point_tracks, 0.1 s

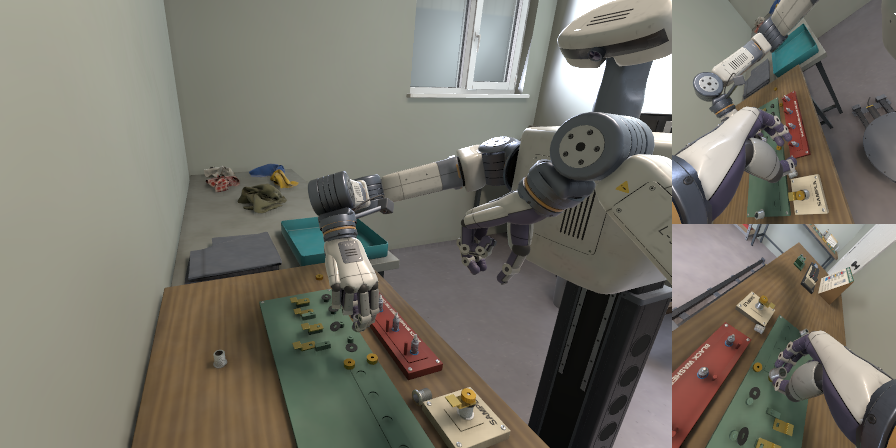R 39 162 601, -2 94 35, 33 33 -88, 13, tips 15 33 125, 24 61 125, 7 61 125, -10 41 61, -21 40 55. L 234 69 522, -1 94 34, 54 29 -79, 25, tips 15 -27 124, 24 -67 125, 6 -67 125, -10 -40 66, -21 -39 59. Base. Camera 457, 0 -94 -35
0: (360.0, 253.3, 0.559)
1: (353.6, 310.6, 0.615)
2: (361.0, 321.4, 0.586)
3: (0.015, 0.033, 0.125)
4: (0.024, 0.061, 0.125)
5: (0.007, 0.061, 0.125)
6: (-0.010, 0.041, 0.061)
7: (-0.021, 0.040, 0.055)
10: (503.3, 191.6, 0.481)
11: (503.3, 274.6, 0.504)
12: (476.7, 262.9, 0.540)
13: (0.015, -0.027, 0.124)
14: (0.024, -0.067, 0.125)
15: (0.006, -0.067, 0.125)
16: (-0.010, -0.040, 0.066)
17: (-0.021, -0.039, 0.059)
base: (0.000, 0.000, 0.000)

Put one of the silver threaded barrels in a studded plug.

0: (392.8, 252.8, 0.562)
1: (385.5, 311.9, 0.612)
2: (390.9, 318.4, 0.594)
3: (0.015, 0.037, 0.124)
4: (0.023, 0.059, 0.125)
5: (0.007, 0.059, 0.125)
10: (503.3, 191.4, 0.481)
11: (503.4, 274.4, 0.504)
12: (476.6, 262.6, 0.540)
16: (-0.010, -0.041, 0.065)
